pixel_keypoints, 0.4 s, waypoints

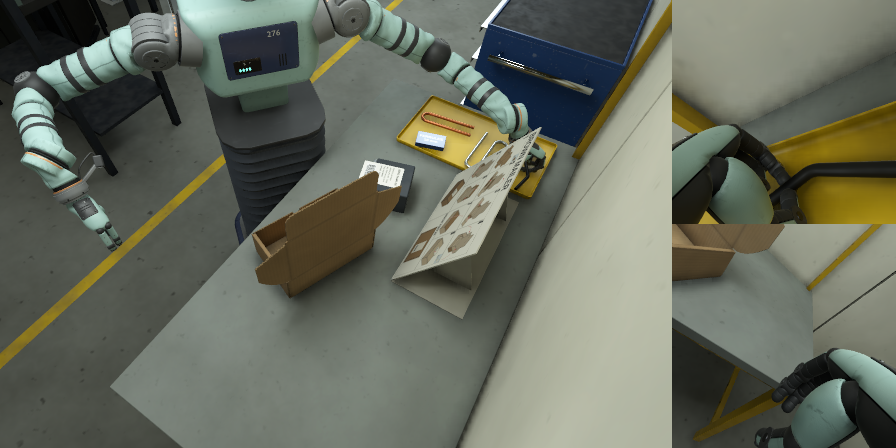R -500 30 947, -1 58 82, 63 64 -44, 25, tips 12 20 105, 18 58 105, 3 59 105. L 579 -157 1286, -1 67 74, -100 -5 3, 0, tips 14 -29 89, 16 -45 91, 5 -37 56. Base. Camera 1773, 1 -58 -81

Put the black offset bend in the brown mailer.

R252469500273507501282529498t500500500i500500500m500500500 L707361479689410481696411481t502491496i501509495m500499498 B500500500
